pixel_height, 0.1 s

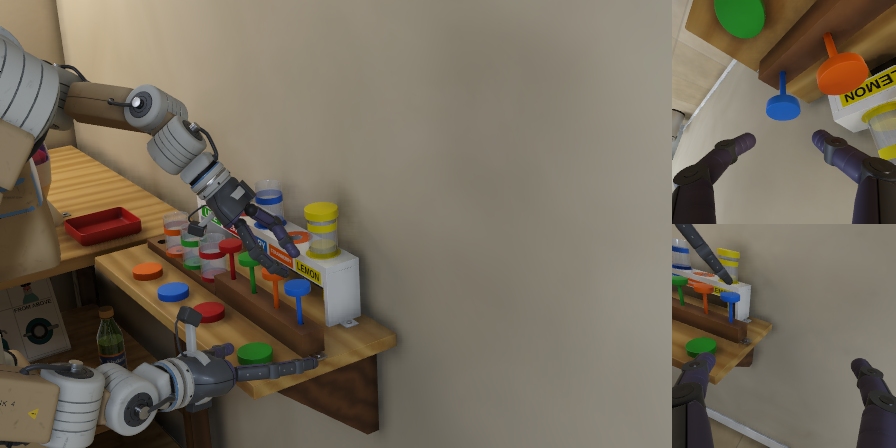R -121 628 1145, 63 21 75, 78 -16 -61, 126, tips 0 -74 146, 0 74 147. L -102 593 1382, 65 75 -12, 18 0 98, 53, tips 0 35 146, 0 -35 146. Base. Camera 741, -2 36 93, 100 4 0

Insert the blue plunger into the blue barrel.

R264356113500500500500 L287263140500500500501t500500500i500500500 B500500500
